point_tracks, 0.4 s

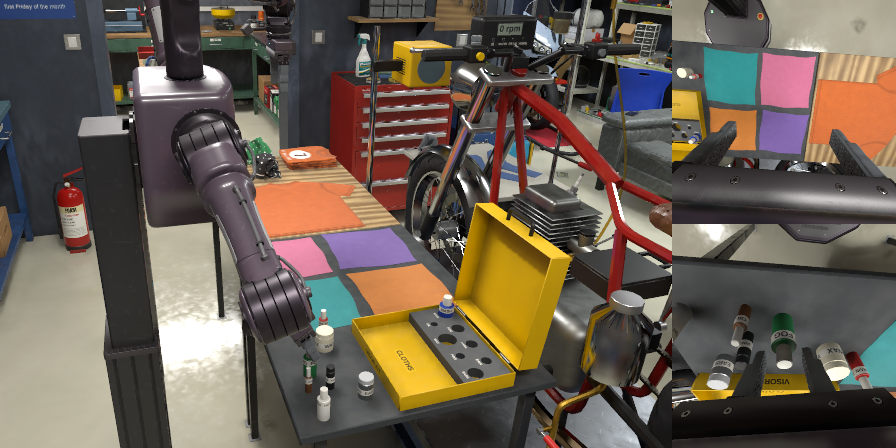R -60 283 1340, 35 75 56, -47 -38 80, 41. L -157 -387 1632, -3 91 42, -30 -41 86, 110. Base. Camera 897, 2 -91 -42
0: (287.7, 312.7, 1.273)
1: (314.5, 355.7, 1.316)
2: (302.9, 340.7, 1.365)
10: (277.4, 37.2, 1.582)
11: (273.1, 77.8, 1.688)
12: (283.4, 87.4, 1.576)
base: (0.000, 0.000, 0.000)

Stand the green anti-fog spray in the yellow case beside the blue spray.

0: (287.7, 323.5, 1.285)
1: (314.2, 365.7, 1.328)
2: (302.7, 350.5, 1.377)
10: (277.4, 37.2, 1.582)
11: (273.1, 77.9, 1.689)
12: (283.4, 87.4, 1.576)
